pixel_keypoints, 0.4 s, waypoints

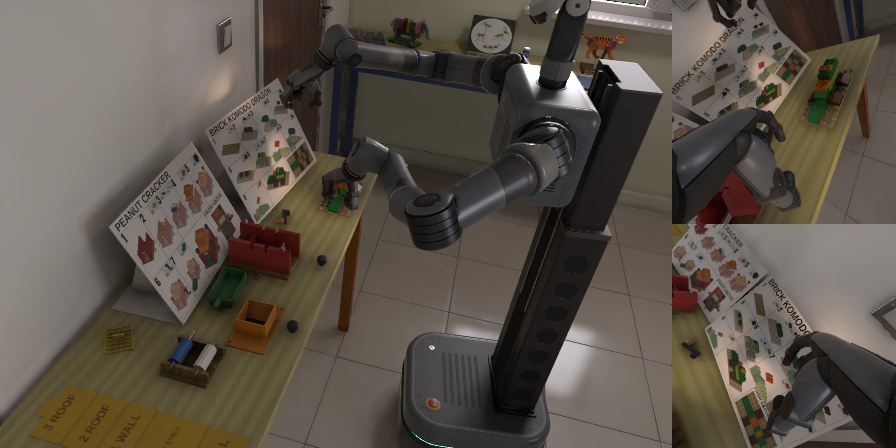R -104 -343 1686, -7 80 59, -98 5 -18, 29, tips 18 15 108, 27 77 109, 6 44 75, -13 40 67. L 13 -55 1539, -3 83 55, 66 43 -61, 28, tips 17 -16 107, 27 -77 109, 6 -44 75, -13 -40 67. Camera 977, 7 -81 -59

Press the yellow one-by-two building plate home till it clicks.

R465267500473325501454326500t500500500i500500500m500500500r500500500 L507421498510485499497471502t500500500i500500500m500500500r500500500
